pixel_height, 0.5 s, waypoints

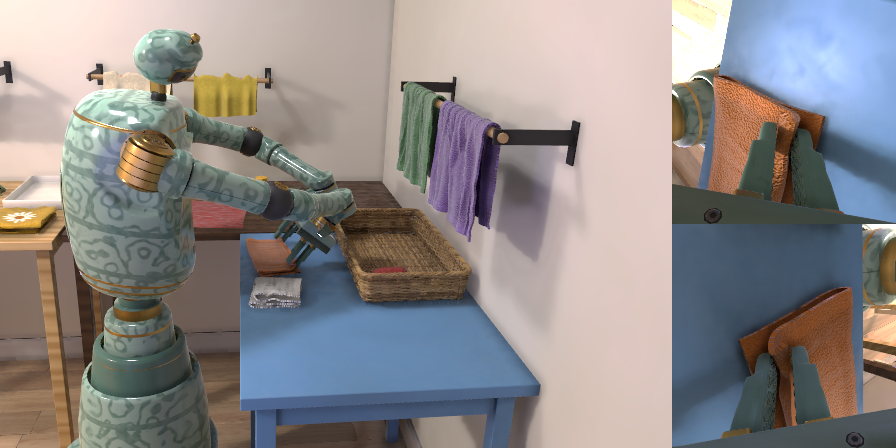R -92 688 1652, -60 78 -16, -75 -62 -21, 14. L -144 690 1845, -60 78 -17, 75 63 20, 14. Base. Camera 715, 1 33 94, 100 -4 0

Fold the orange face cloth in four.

R291258033503500492506 L279234031502500491505 B500499500
